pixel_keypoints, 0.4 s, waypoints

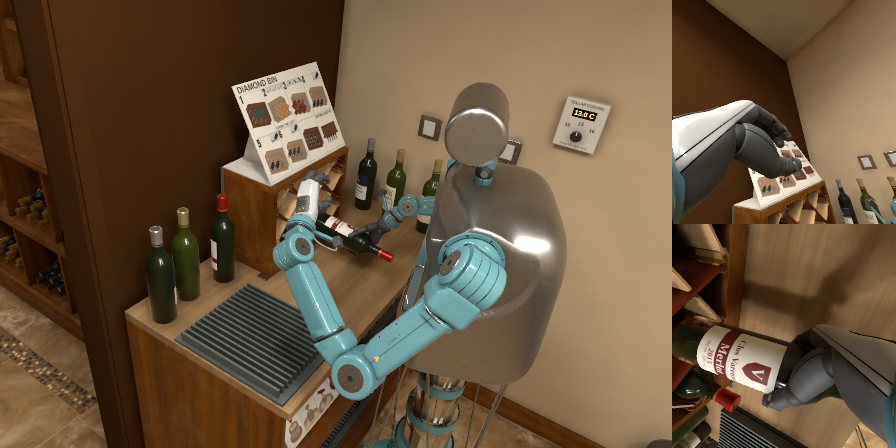R 53 59 1710, -92 32 -24, 3 64 77, 59, tips 13 11 126, 20 86 125, 4 82 125. L -24 -81 1256, 37 -20 91, 19 97 13, 29, tips 15 -25 125, 21 -69 126, 4 -69 125. Base. Camera 1053, 10 -85 -52

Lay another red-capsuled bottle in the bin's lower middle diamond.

R544505500512516507513534499t499530496i500469495m501483496 L468460499492466500487432499t500500500i500500500m500500500 B500500500
